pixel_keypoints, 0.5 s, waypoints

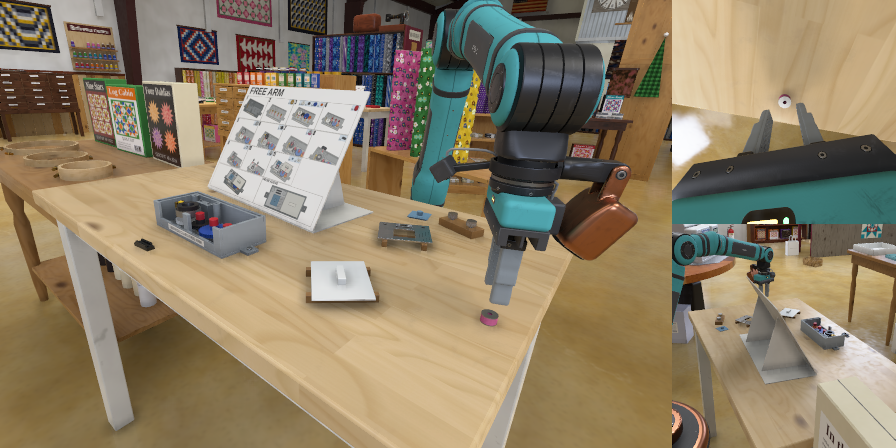R 198 74 442, -4 93 36, 25 -34 91, 34. Base. Camera 277, 4 -93 -36

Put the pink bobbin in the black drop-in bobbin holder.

R673491534656642532650607528 B500500500
